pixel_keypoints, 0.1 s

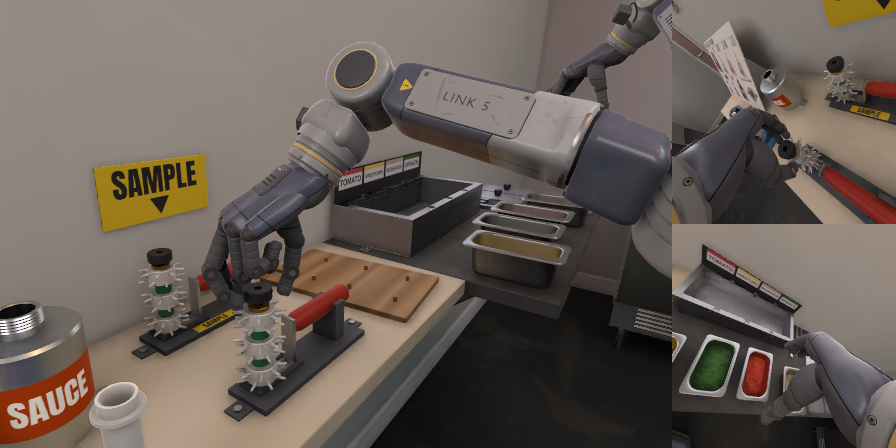R 504 -234 891, -1 95 30, -61 -25 75, 96, tips 15 -12 123, 21 106 124, 4 106 125, -13 107 122, -28 104 102. L -82 69 457, -2 95 30, 92 -11 38, 38, tips 15 -21 124, 23 -73 125, 6 -73 125, -9 -40 66, -21 -39 60. Base. Camera 1133, 2 -95 -30

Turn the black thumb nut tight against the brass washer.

R747242500t500500500 L418431501442583517403607484t500499500i500500500m500500500r500500500l500500500 B500500500
